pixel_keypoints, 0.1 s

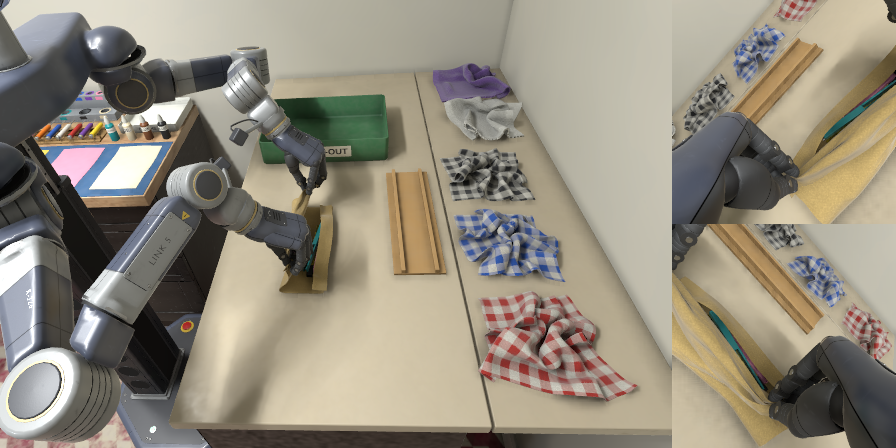R -83 63 769, 5 72 70, 97 -19 12, 0, tips 14 38 125, 21 50 126, 4 50 125, -13 47 122, -28 48 109. L -61 -80 908, 5 72 69, -95 -17 25, 0, tips 14 -40 125, 21 -51 126, 2 -50 125, -13 -47 122, -28 -49 109. Base. Camera 641, -7 -72 -70

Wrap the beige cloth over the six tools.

R452478497454551497465548497t506541477i497477488m501490494r500500500l500500500 L471375499472443500480445500t507460477i496524488m503510494r500499500l500500500 B500500500
